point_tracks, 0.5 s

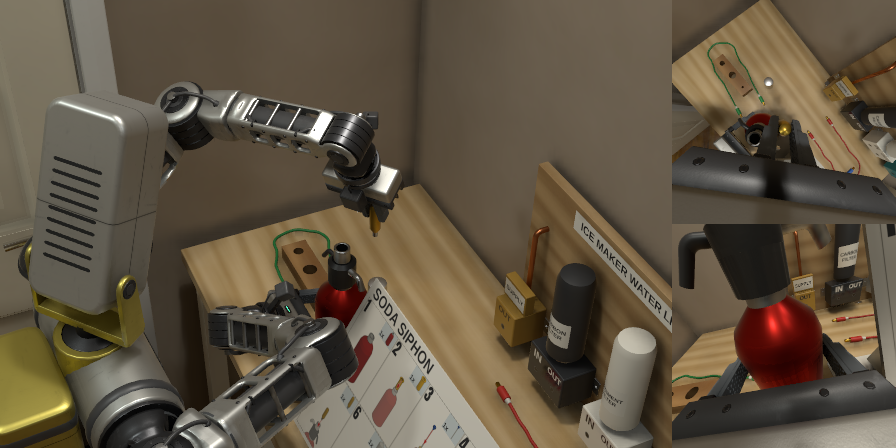R 11 152 1890, 89 -7 45, 40 58 -71, 92. L 61 -21 1763, 21 47 85, 87 30 -38, 17. Base. Camera 1450, -1 -77 -64
0: (276.7, 320.6, 1.836)
1: (328.5, 292.2, 1.929)
2: (355.4, 334.4, 1.850)
10: (359.0, 170.7, 1.660)
11: (384.3, 213.4, 1.756)
12: (363.6, 206.6, 1.770)
base: (0.000, 0.000, 0.000)

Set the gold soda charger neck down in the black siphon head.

0: (276.8, 320.5, 1.836)
1: (329.8, 294.0, 1.925)
2: (354.3, 332.3, 1.854)
10: (356.1, 173.5, 1.643)
11: (380.9, 216.7, 1.739)
12: (363.6, 209.8, 1.752)
